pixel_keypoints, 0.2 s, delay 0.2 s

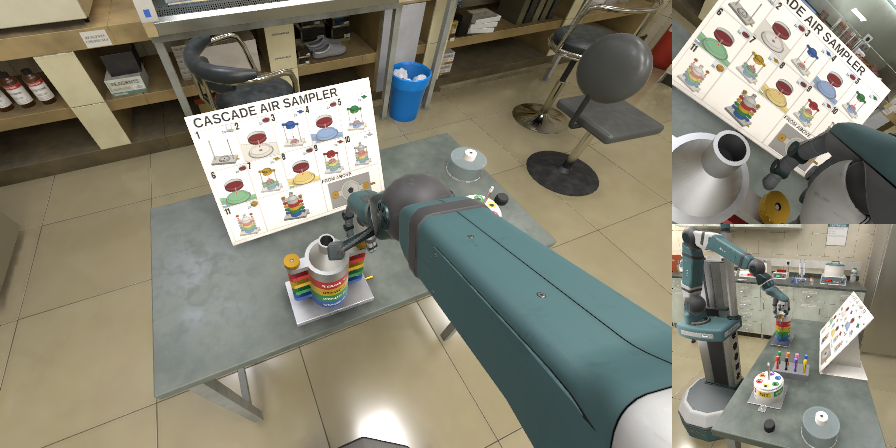R 44 27 547, 0 61 79, -22 -77 60, 11, tips 1 29 125, 30 65 125, 7 44 70. Base. Head 70 52. Camera 1422, 0 -62 -79

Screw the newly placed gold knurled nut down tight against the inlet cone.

R529452500525527506522515494t514516498i494482495m500500499 B500500500
